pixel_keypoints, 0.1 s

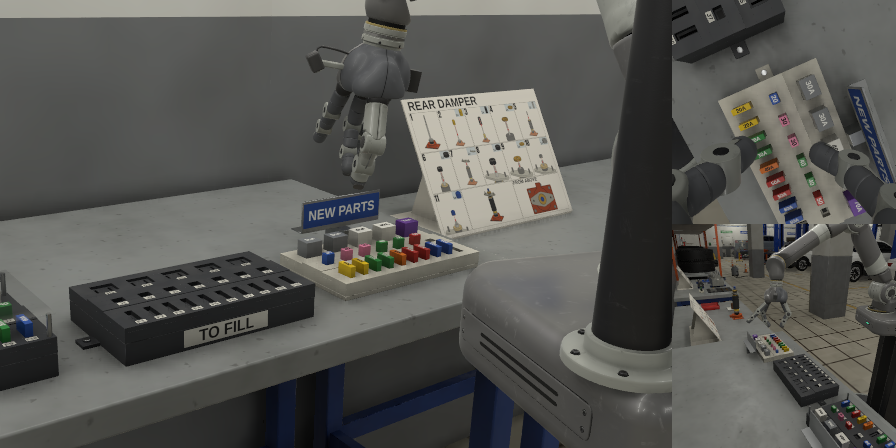R 27 -84 1263, -21 94 28, -21 -32 92, 42, tips 0 -34 176, 30 124 157, 0 31 178, -30 124 157. Camera 1317, 4 -96 -29

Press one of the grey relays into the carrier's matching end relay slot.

R536299502518428503515409507t500500500i500501500m500502501r500501500
